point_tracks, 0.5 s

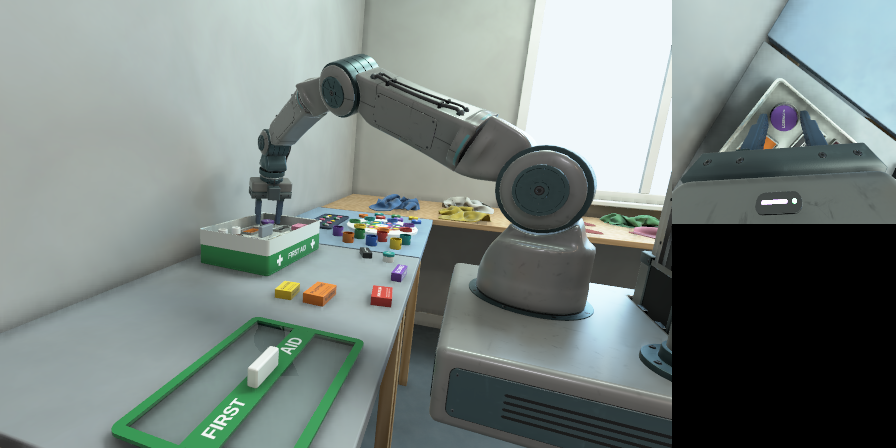R -196 -13 1093, -15 90 41, 92 -3 40, 46. Base. Camera 1097, 6 -98 -20
0: (270.4, 179.0, 1.044)
1: (255.5, 218.6, 1.080)
2: (278.1, 218.1, 1.106)
base: (0.000, 0.000, 0.000)

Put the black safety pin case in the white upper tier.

0: (289.3, 161.8, 1.029)
1: (274.4, 203.1, 1.063)
2: (296.5, 203.2, 1.086)
